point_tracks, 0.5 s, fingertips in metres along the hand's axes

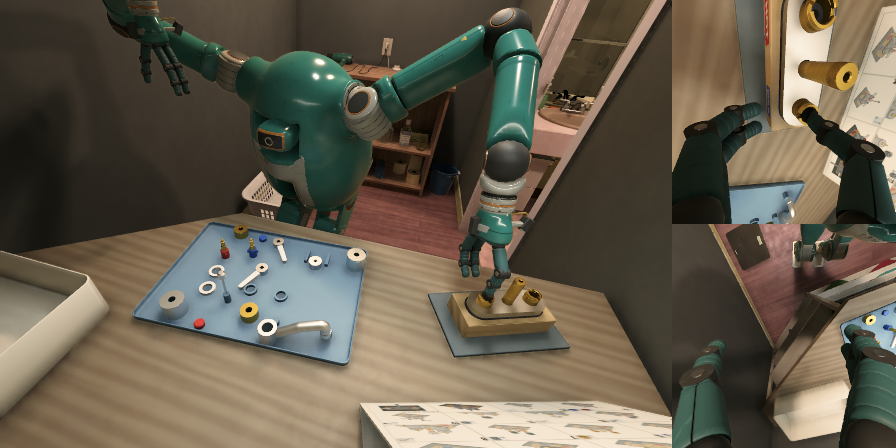R -447 -367 781, -7 78 62, 83 39 -40, 126, tips 0 -75 146, 12 74 147, -12 74 147. L 290 110 606, -2 93 36, 11 36 -93, 50, tips 0 35 145, 12 -33 147, -12 -33 146. Base. Camera 545, 7 -78 -63
0: (148.0, 27.2, 0.706)
1: (146.4, 76.5, 0.810)
2: (180.5, 87.8, 0.752)
3 thumb: (0.000, -0.075, 0.146)
4 index: (0.012, 0.074, 0.147)
5 middle: (-0.012, 0.074, 0.147)
10: (491.4, 222.1, 0.563)
11: (489.2, 287.4, 0.573)
12: (469.7, 268.9, 0.639)
13 thumb: (0.000, 0.035, 0.145)
14 index: (0.012, -0.033, 0.147)
15 middle: (-0.012, -0.033, 0.146)
base: (0.000, 0.000, 0.000)

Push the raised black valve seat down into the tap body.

0: (148.0, 27.2, 0.706)
1: (146.5, 76.6, 0.809)
2: (180.6, 87.8, 0.751)
10: (490.2, 225.1, 0.567)
11: (487.5, 289.5, 0.579)
12: (468.8, 271.3, 0.642)
13 thumb: (0.000, 0.033, 0.145)
